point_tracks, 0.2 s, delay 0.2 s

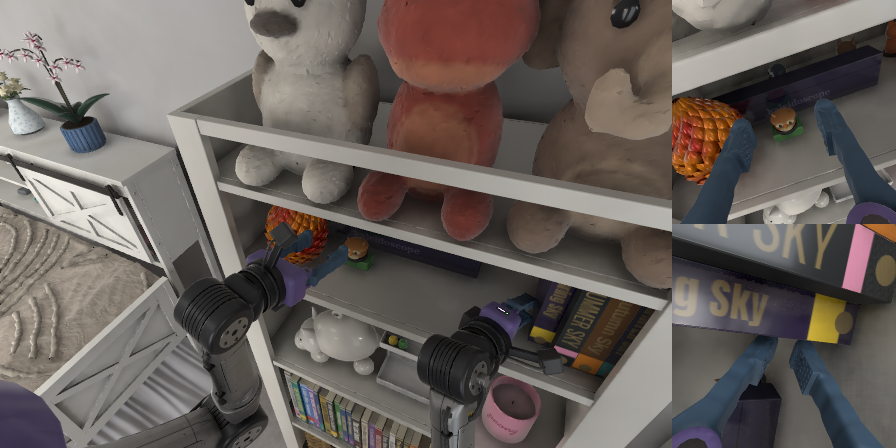R 303 138 626, 74 -21 64, -13 88 45, 14. L -23 39 615, 58 -33 75, 81 33 -48, 55. Camera 568, -7 -77 -64
0: (486.4, 338.3, 0.550)
1: (526.6, 300.1, 0.619)
2: (519.2, 316.6, 0.634)
10: (266.9, 280.9, 0.526)
11: (340.0, 256.2, 0.597)
12: (302.4, 239.1, 0.633)

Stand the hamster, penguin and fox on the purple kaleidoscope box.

0: (475.1, 326.3, 0.560)
1: (517.8, 288.3, 0.626)
2: (511.3, 309.9, 0.642)
10: (267.0, 281.1, 0.525)
11: (340.2, 256.3, 0.596)
12: (302.5, 239.2, 0.633)
